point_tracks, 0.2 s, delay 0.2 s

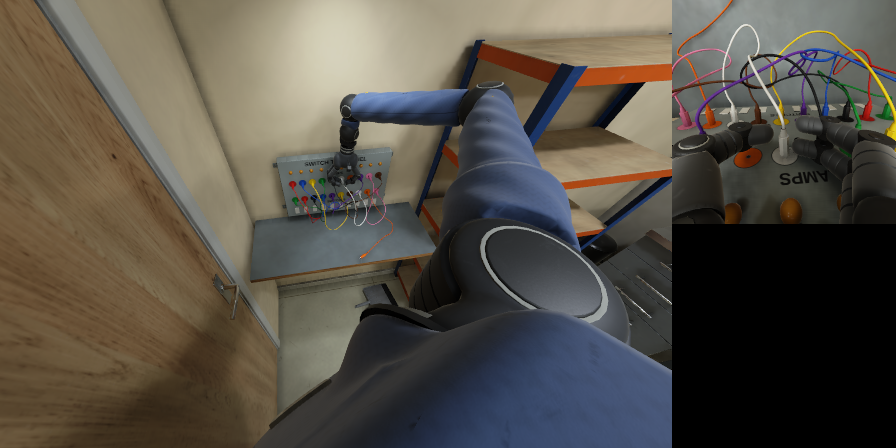R 32 -198 1095, -8 64 76, -99 2 -12, 23, tips 0 -24 159, 15 22 160, -15 21 160. Base. Head -44 46. Camera 914, 0 -69 -73
0: (344.3, 161.7, 1.004)
1: (345.9, 182.5, 1.098)
2: (337.2, 182.5, 1.093)
3: (0.000, -0.024, 0.159)
4: (0.015, 0.022, 0.160)
5: (-0.015, 0.021, 0.160)
base: (0.000, 0.000, 0.000)
head: (-0.772, 0.809)

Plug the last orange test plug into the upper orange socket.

0: (347.7, 161.3, 0.950)
1: (349.4, 183.7, 1.042)
2: (340.1, 183.7, 1.038)
3: (0.000, -0.023, 0.158)
5: (-0.015, 0.022, 0.160)
